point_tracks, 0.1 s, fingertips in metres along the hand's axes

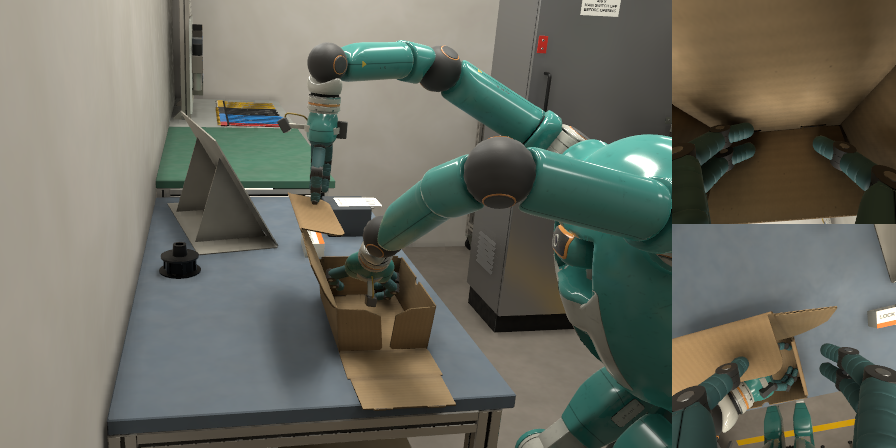R -35 -65 1293, -8 96 28, 5 -27 96, 78, tips 0 -48 146, 12 47 147, -12 47 147. L 45 130 1362, -15 47 87, -99 -13 -11, 60, tips 0 39 137, 12 -39 138, -12 -38 138. Base. Camera 566, 5 -95 -31
0: (321.4, 125.4, 1.260)
1: (314.5, 194.7, 1.246)
2: (318.3, 183.0, 1.340)
3 thumb: (0.000, -0.048, 0.146)
4 index: (0.012, 0.047, 0.147)
5 middle: (-0.012, 0.047, 0.147)
10: (369.7, 263.3, 1.258)
11: (338.1, 285.9, 1.358)
12: (377.4, 290.5, 1.367)
13 thumb: (0.000, 0.039, 0.137)
14 index: (0.012, -0.039, 0.138)
15 middle: (-0.012, -0.038, 0.138)
base: (0.000, 0.000, 0.000)

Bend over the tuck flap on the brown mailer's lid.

0: (332.2, 108.2, 1.291)
1: (326.2, 175.6, 1.279)
2: (329.4, 165.5, 1.370)
3 thumb: (0.000, -0.046, 0.146)
10: (371.2, 267.9, 1.263)
11: (337.9, 289.9, 1.363)
12: (380.0, 295.2, 1.372)
14 index: (0.012, -0.050, 0.142)
